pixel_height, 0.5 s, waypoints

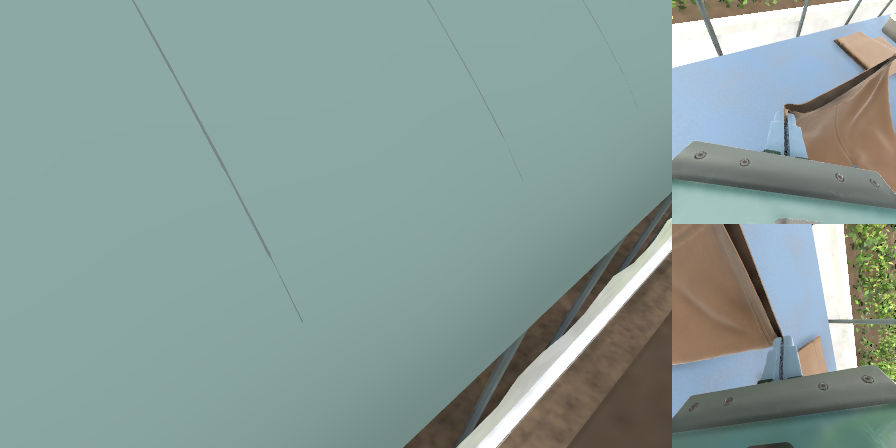R 238 881 1130, 46 78 -41, 45 -61 -66, 2. L 512 888 1365, -1 63 -77, -100 1 2, 3. Base. Camera 1065, 1 66 75, 100 -2 0

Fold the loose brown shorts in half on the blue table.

R408219139491501499498 L470182132502481500497 B500500500
